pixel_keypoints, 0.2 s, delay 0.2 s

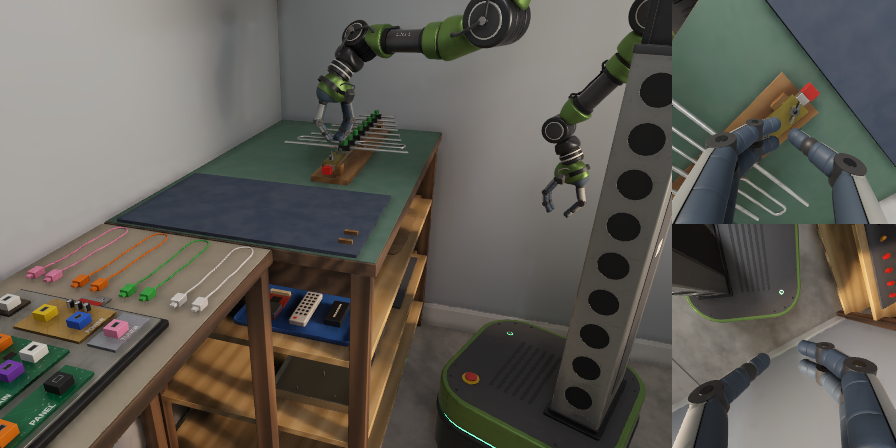R 647 -43 1482, -9 87 49, -76 -38 53, 30, tips 0 -24 146, 12 23 147, -12 23 147. L -4 -224 1296, -1 91 42, -91 17 -37, 8, tips 0 13 145, 12 -12 147, -12 -12 147. Base. Camera 1260, 0 -91 -42

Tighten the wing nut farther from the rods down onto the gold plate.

R734420499728480501714473498t500500501 L497295497491370492501366501t500500500i500500500m500500500 B500500500
